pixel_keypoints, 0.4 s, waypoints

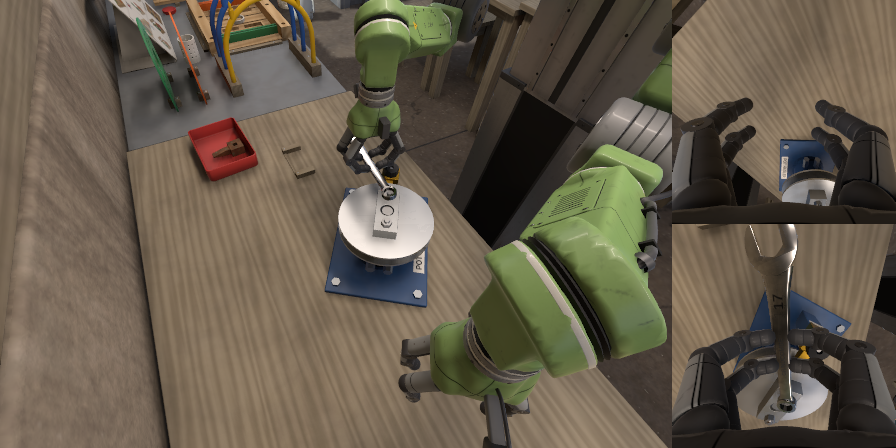R 69 -121 690, 1 62 78, 95 -25 19, 11, tips 18 -16 130, 18 12 128, -18 12 130, -18 -14 130. L 138 193 405, 1 60 80, -99 -12 10, 69, tips 18 42 146, 18 -43 147, -18 -43 146, -18 43 146. Base. Camera 1416, 0 -60 -80

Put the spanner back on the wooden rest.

R535330506528411499537408495t500511494i502483489m502483489r502521486 L647695500574726501652746500t500500500i500499500m500500500r500500500 B500500500
